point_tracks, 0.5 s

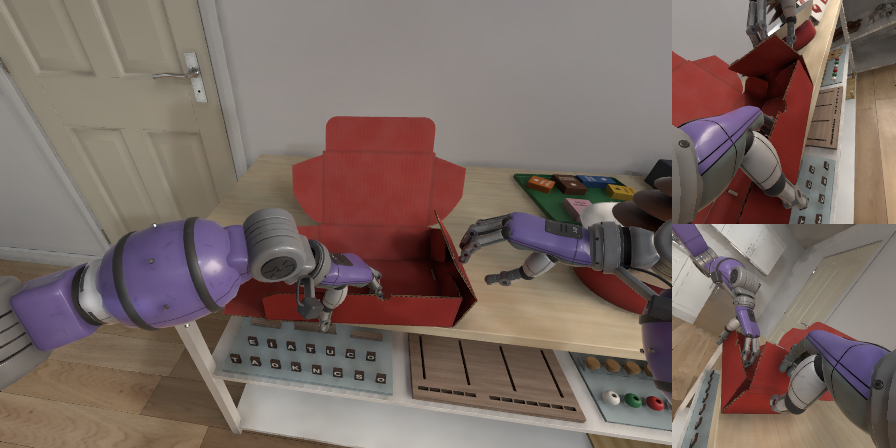R 228 67 465, -44 52 73, -73 -69 5, 37, tips 15 20 124, 21 73 126, 4 73 125, -12 73 122. L 25 148 510, 3 78 62, -83 36 -42, 96, tips 16 7 124, 21 -106 124, 4 -107 126, -13 -107 121. Base. Camera 1197, 0 -80 -60
0: (554.0, 226.4, 0.377)
1: (492.7, 277.9, 0.463)
2: (465.6, 252.8, 0.466)
3: (0.015, 0.020, 0.124)
4: (0.021, 0.073, 0.126)
5: (0.004, 0.073, 0.125)
6: (-0.012, 0.073, 0.122)
10: (349.5, 259.3, 0.435)
11: (320.8, 325.0, 0.486)
12: (375.2, 292.8, 0.534)
13: (0.016, 0.007, 0.124)
14: (0.021, -0.106, 0.124)
15: (0.004, -0.107, 0.126)
16: (-0.013, -0.107, 0.121)
base: (0.000, 0.000, 0.000)

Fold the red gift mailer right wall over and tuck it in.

0: (530.8, 224.6, 0.388)
1: (463.0, 267.6, 0.470)
2: (453.9, 259.5, 0.469)
3: (0.017, 0.042, 0.117)
4: (0.020, 0.060, 0.122)
5: (0.004, 0.064, 0.123)
6: (-0.012, 0.070, 0.122)
10: (350.7, 263.0, 0.442)
11: (319.8, 328.5, 0.488)
12: (374.2, 298.1, 0.539)
13: (0.015, 0.008, 0.123)
15: (0.006, -0.101, 0.127)
16: (-0.013, -0.106, 0.121)
